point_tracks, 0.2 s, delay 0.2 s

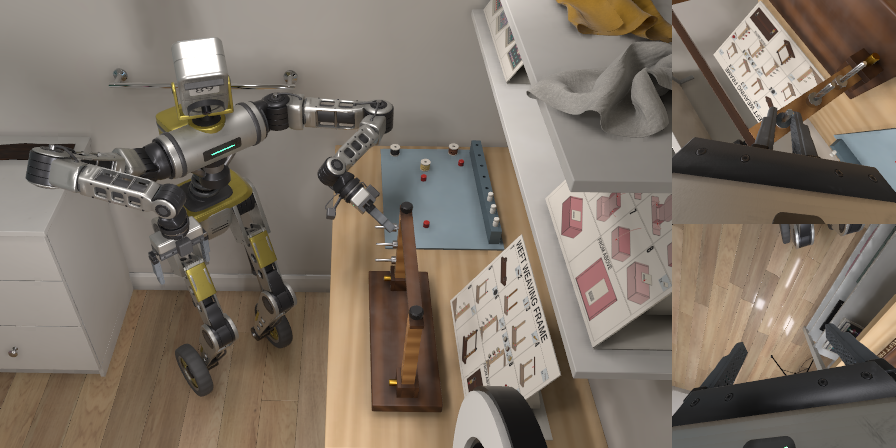R -364 103 1598, 0 73 68, 79 -42 45, 110. L 139 8 1732, 72 69 -4, 2 3 100, 20. Base. Camera 1437, 0 -73 -68
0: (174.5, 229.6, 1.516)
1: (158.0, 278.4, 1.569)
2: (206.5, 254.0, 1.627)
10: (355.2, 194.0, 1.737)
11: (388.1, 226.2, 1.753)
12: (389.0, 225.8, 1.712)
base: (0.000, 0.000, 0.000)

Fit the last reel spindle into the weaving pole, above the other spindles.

0: (174.4, 229.5, 1.516)
1: (158.0, 278.3, 1.569)
2: (206.4, 253.9, 1.627)
10: (358.4, 193.9, 1.736)
11: (391.6, 225.9, 1.742)
12: (392.2, 225.7, 1.721)
